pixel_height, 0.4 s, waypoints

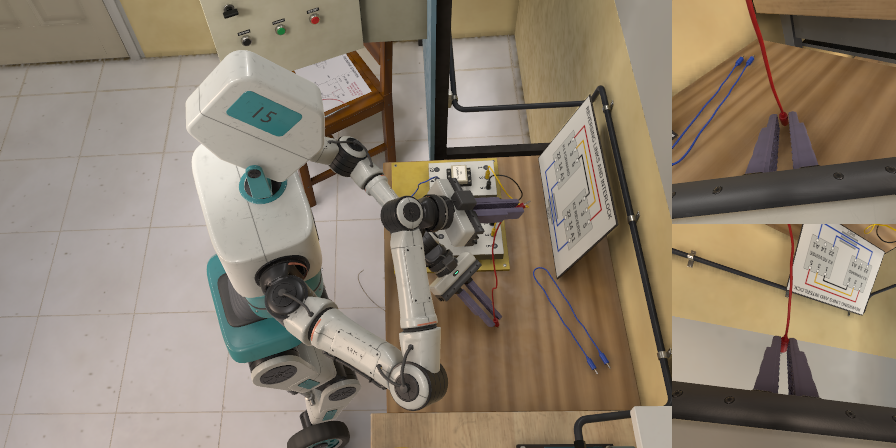R 219 1224 777, 84 45 28, -32 0 95, 10. L 209 1677 749, 62 53 -58, -72 9 -69, 15. Base. Camera 1708, -9 84 53, 99 11 0

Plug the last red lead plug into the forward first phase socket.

R512208483503500501490 L492316037500500500485 B500500500
